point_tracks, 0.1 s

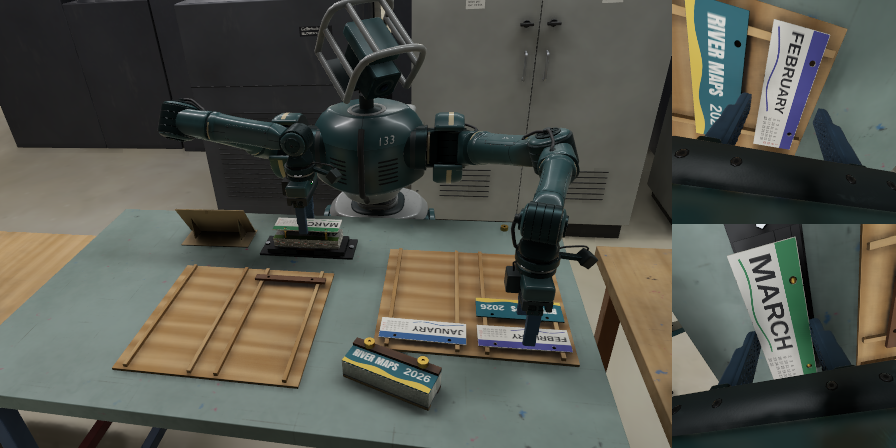R -71 -5 1237, 7 86 51, -19 51 -84, 55. L 339 177 919, 6 86 51, -17 51 -84, 70. Base. Camera 696, -7 -86 -51
0: (300.3, 175.6, 1.176)
1: (309.2, 213.2, 1.268)
2: (301.7, 229.1, 1.205)
10: (534.4, 267.5, 0.858)
11: (528.9, 340.2, 0.881)
12: (521.8, 306.0, 0.957)
base: (0.000, 0.000, 0.000)

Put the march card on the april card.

0: (300.5, 177.5, 1.178)
1: (309.1, 215.5, 1.268)
2: (302.2, 230.2, 1.210)
10: (534.5, 267.5, 0.858)
11: (528.9, 340.2, 0.881)
12: (521.8, 306.1, 0.957)
